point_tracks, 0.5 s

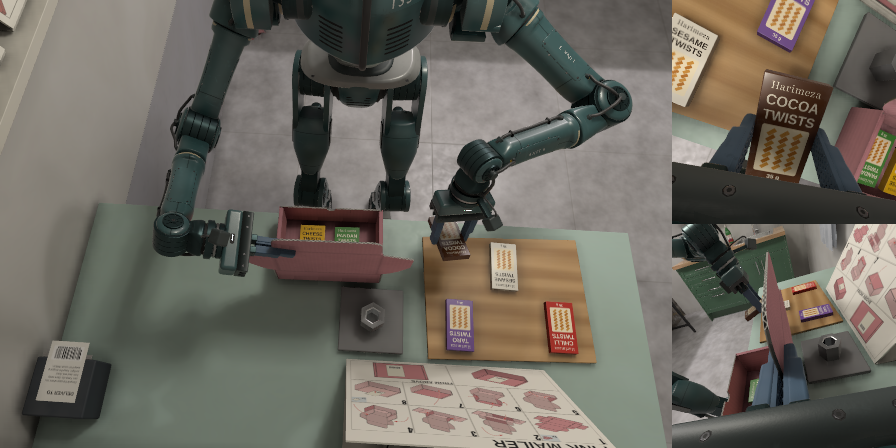R -88 48 890, 95 14 28, -4 94 -34, 2. L 238 26 1006, -8 66 75, -98 8 -17, 56. Base. Camera 1063, 0 -38 -93
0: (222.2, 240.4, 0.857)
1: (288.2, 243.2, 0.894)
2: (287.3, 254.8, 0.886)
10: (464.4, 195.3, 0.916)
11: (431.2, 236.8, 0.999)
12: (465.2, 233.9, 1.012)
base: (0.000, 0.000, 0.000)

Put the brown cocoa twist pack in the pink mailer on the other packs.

0: (222.1, 240.3, 0.857)
1: (288.1, 243.8, 0.893)
2: (287.2, 254.2, 0.887)
10: (391.3, 194.2, 0.916)
11: (363.2, 231.3, 1.005)
12: (393.7, 232.7, 1.014)
